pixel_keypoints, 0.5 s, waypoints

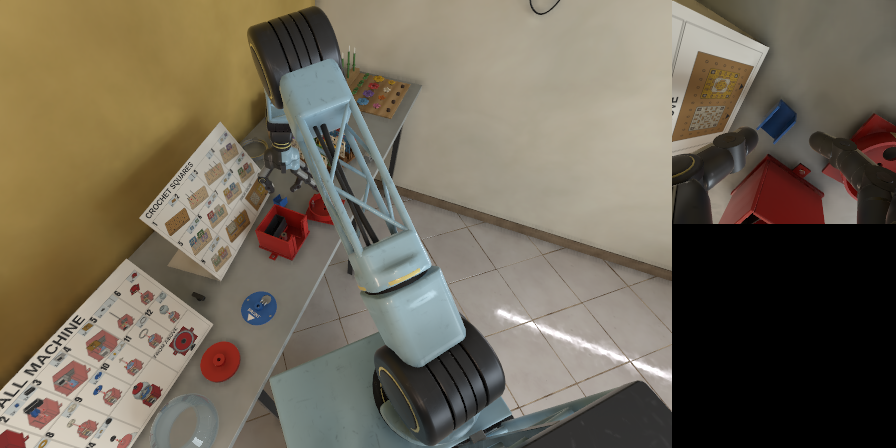R -188 -128 1147, -11 64 76, 97 -8 21, 52, tips 0 -39 176, 30 125 157, 0 36 178, -30 125 157. Base. Camera 919, 0 -60 -80

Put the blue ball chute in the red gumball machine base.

R444395513434446490452432519t500499500i500500500m500500500r500499500 B500500500
